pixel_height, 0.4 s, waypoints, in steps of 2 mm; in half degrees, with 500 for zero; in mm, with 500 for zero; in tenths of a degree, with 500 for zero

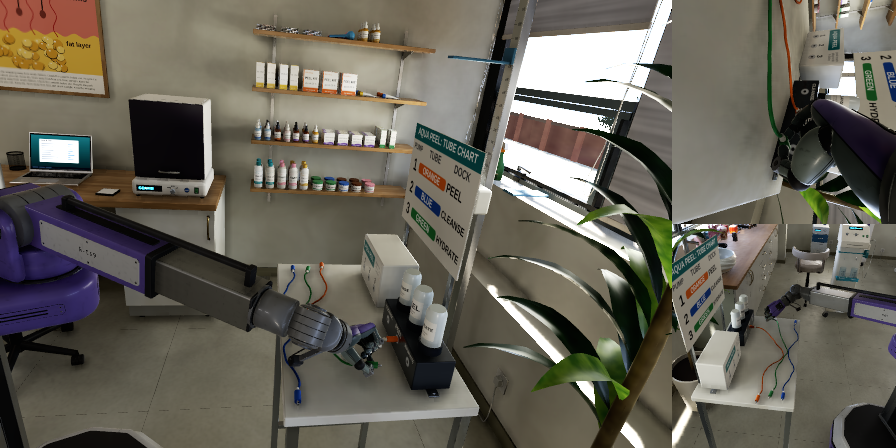R 141 602 704, 69 72 -13, 19 0 98, 0, tips 17 37 104, 19 59 104, 7 32 70, -8 29 64, -17 31 56. Base. Camera 1523, 3 37 93, 100 -9 0

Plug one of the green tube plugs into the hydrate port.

R385365458500473500500t503520487i503483488m500500500r499501499l500500501 B500500500
